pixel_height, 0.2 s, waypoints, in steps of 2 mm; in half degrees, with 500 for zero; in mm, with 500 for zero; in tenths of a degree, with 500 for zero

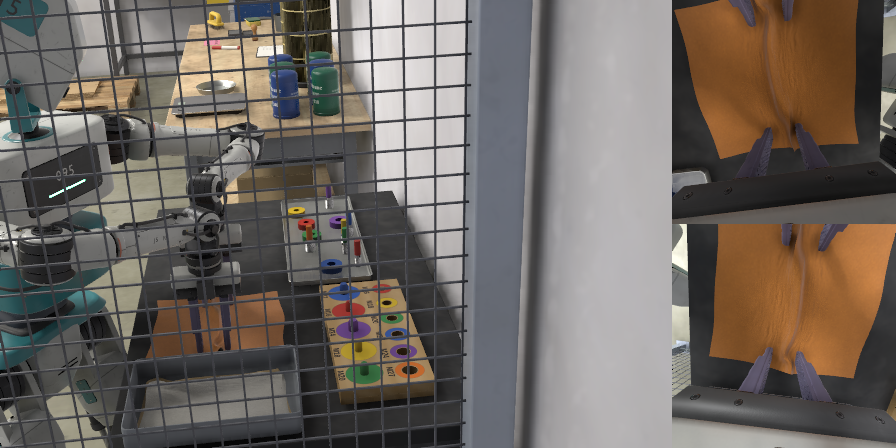R -283 893 1492, 0 100 0, 99 0 11, 42. L -299 893 1677, 0 100 0, -99 0 -11, 42. Base. Camera 1756, -2 40 92, 100 5 0

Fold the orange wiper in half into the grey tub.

R214345430500500500488 L217299430501500501488 B500500500
